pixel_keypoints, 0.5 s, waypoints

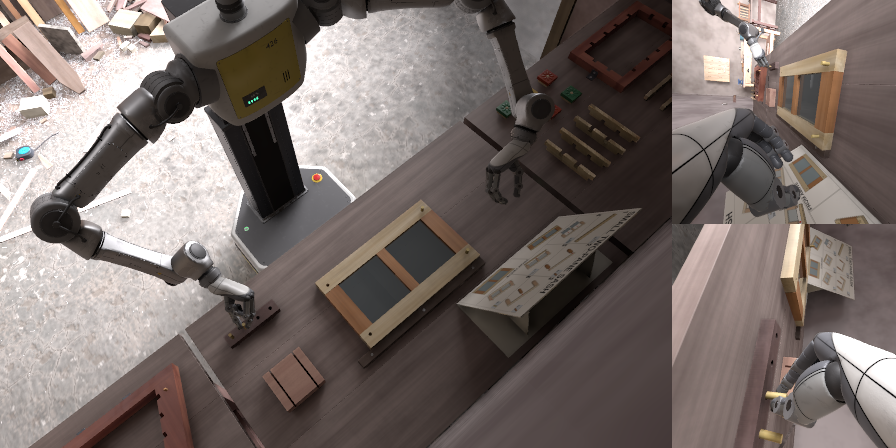R -254 276 1396, 12 97 21, 99 -10 -9, 0, tips 17 41 134, 17 60 136, 7 48 73, -11 43 65. L 463 -78 1363, 29 91 31, 94 -33 8, 30, tips 15 -27 134, 25 -73 135, 6 -74 135, -11 -74 131. Base. Camera 1388, -8 -45 -89

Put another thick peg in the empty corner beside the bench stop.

R399580482t501516494i503485494m500500495r500502496 L661393500679450500660461500t500501500i500500500m500500500r500500500 B500500500
